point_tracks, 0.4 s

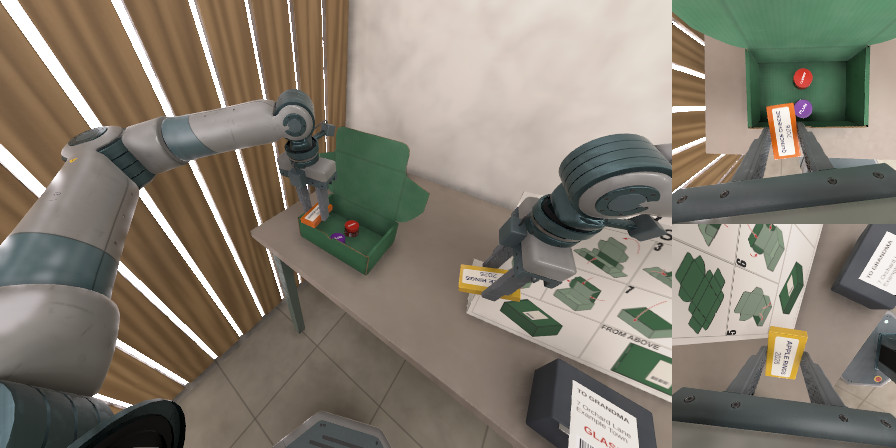R 307 109 446, 4 62 79, -39 73 -55, 57. L -53 -33 611, 8 64 76, 86 34 -38, 45. Base. Head 13 42. Camera 527, 0 -74 -67
0: (528.7, 245.5, 0.352)
1: (490.5, 262.0, 0.468)
2: (490.0, 295.9, 0.425)
10: (307.4, 175.2, 0.519)
11: (325.3, 214.6, 0.599)
12: (305.6, 206.9, 0.623)
base: (0.000, 0.000, 0.000)
head: (0.228, 0.734)

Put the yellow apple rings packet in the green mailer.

0: (529.1, 245.5, 0.352)
1: (490.7, 262.5, 0.467)
2: (490.3, 295.3, 0.426)
10: (324.8, 189.5, 0.627)
11: (337.0, 222.6, 0.702)
12: (321.9, 214.8, 0.730)
